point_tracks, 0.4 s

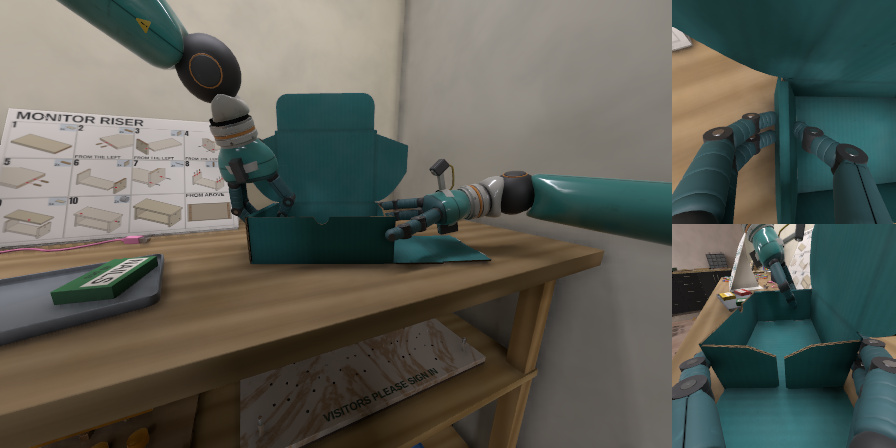R 78 -4 398, -98 21 4, -1 -23 97, 126, tips 0 -86 140, 12 79 143, -12 78 144. L -122 -7 420, 15 78 60, 99 -11 -10, 15, tips 0 17 146, 12 -15 146, -12 -15 146. Base. Head -3 13. Camera 136, 0 -97 -23
0: (446.1, 206.2, 0.393)
1: (388.9, 231.8, 0.327)
2: (371.9, 213.1, 0.469)
3: (0.000, -0.086, 0.140)
4: (0.012, 0.079, 0.143)
5: (-0.012, 0.078, 0.144)
10: (245.0, 158.0, 0.348)
11: (279.1, 218.2, 0.418)
12: (261.1, 220.3, 0.422)
13: (0.000, 0.017, 0.146)
14: (0.012, -0.015, 0.146)
15: (-0.012, -0.015, 0.146)
base: (0.000, 0.000, 0.000)
head: (-0.047, 0.229)

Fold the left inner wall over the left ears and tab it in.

0: (446.3, 206.0, 0.394)
1: (389.1, 231.7, 0.328)
2: (372.1, 213.0, 0.469)
3: (0.000, -0.081, 0.142)
4: (0.012, 0.077, 0.145)
5: (-0.012, 0.075, 0.146)
10: (235.3, 158.6, 0.349)
11: (272.5, 217.4, 0.419)
12: (262.6, 219.4, 0.422)
13: (0.000, -0.017, 0.126)
14: (0.012, 0.011, 0.134)
15: (-0.012, 0.008, 0.135)
